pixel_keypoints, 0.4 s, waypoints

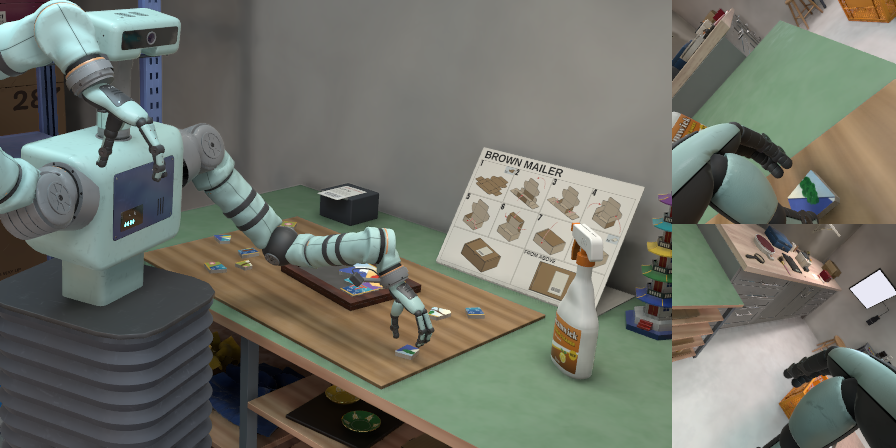R -283 -80 1254, -5 95 32, 90 18 -40, 81, tips 13 -10 103, 18 89 104, 3 90 105. L 150 237 1900, -5 95 32, -81 -22 54, 44, tips 13 -11 104, 18 -67 105, 4 -68 106. Base. Camera 874, 5 -95 -32

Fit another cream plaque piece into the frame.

R293283500267404500325421500 L575600504560672503583684504t500500500i500499500m500500500 B500500500
